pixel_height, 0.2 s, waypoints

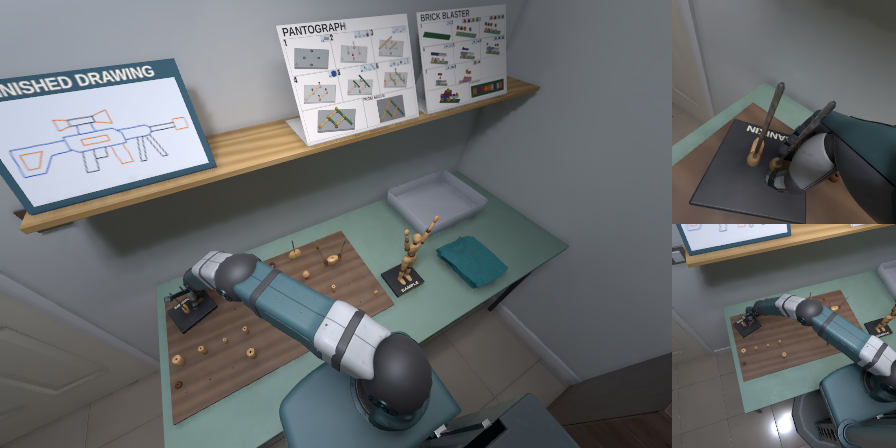R -536 898 437, -15 94 -30, -53 18 83, 18, tips 15 24 124, 15 70 126, 6 44 72. Base. Head -28 47. Camera 947, 0 73 68, 100 0 0

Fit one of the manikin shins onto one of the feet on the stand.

R197299053500503500499t500499500i500500500m500500501 B500500500
